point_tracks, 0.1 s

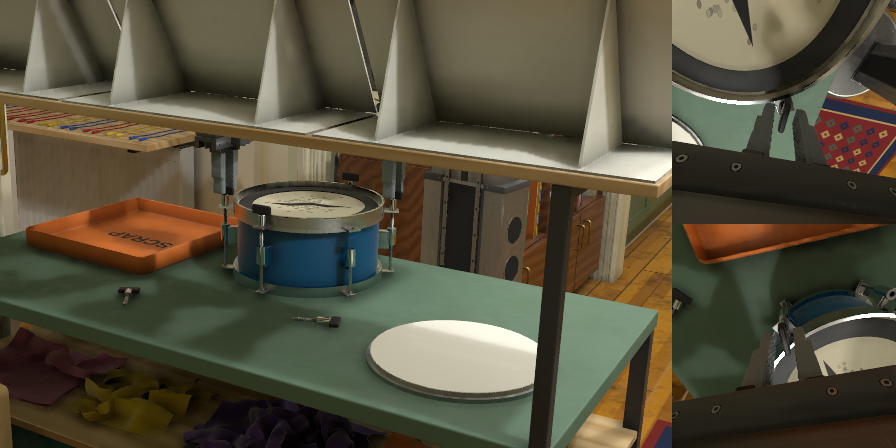R -197 -68 1712, -3 96 27, 51 -22 83, 22. L 101 -60 1714, -3 96 27, 50 -22 84, 22. Base. Camera 1386, 3 -96 -27
0: (223.4, 116.9, 1.680)
1: (216.6, 186.5, 1.695)
2: (230.8, 182.1, 1.730)
10: (394.8, 121.7, 1.682)
11: (397.1, 186.6, 1.732)
12: (386.5, 191.1, 1.697)
base: (0.000, 0.000, 0.000)

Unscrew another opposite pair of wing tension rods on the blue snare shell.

0: (223.9, 117.0, 1.680)
1: (220.8, 185.4, 1.704)
2: (227.6, 183.3, 1.721)
10: (394.7, 121.8, 1.682)
11: (394.3, 187.9, 1.722)
12: (389.2, 190.0, 1.706)
